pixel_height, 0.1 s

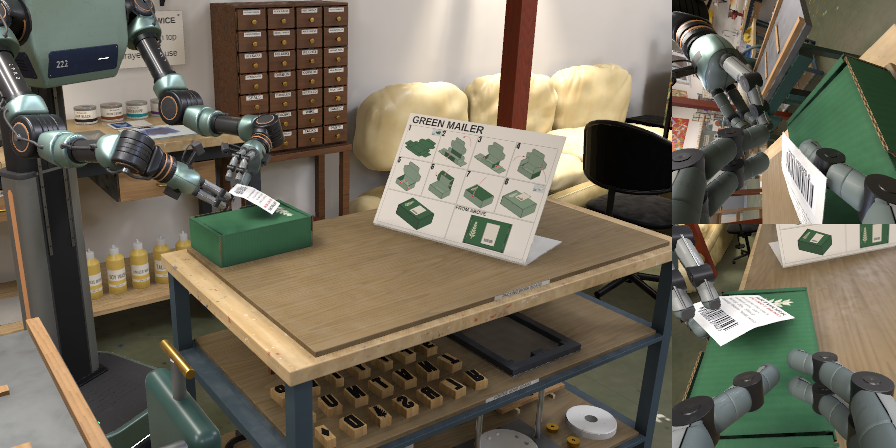R -244 486 1524, 67 57 47, 57 0 -82, 5, tips 0 -12 145, 12 11 146, -12 10 146. L -234 479 1630, -27 33 -91, -9 93 36, 22, tips 0 20 146, 12 -19 147, -12 -19 146. Base. Camera 636, 0 33 94, 100 0 0

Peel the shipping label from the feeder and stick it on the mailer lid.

R223199150500499500501t500500500i500500500m500500500 L234182157500500500501t500500500i500500500m500500500 B500500500
